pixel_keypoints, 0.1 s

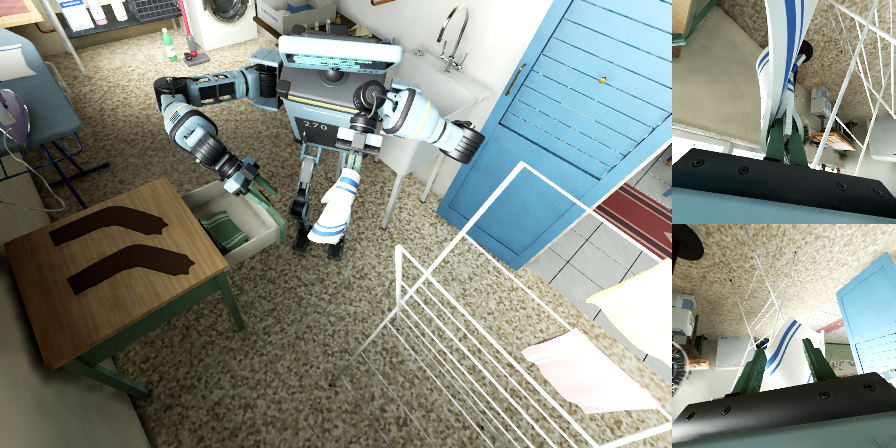R -199 -77 975, 67 59 45, 20 -73 65, 51. L 38 -116 855, -22 96 16, 97 23 -3, 3. Base. Camera 1806, 10 -58 -81

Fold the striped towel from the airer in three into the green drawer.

R400420500 L524363500517433500510432500 B500500500
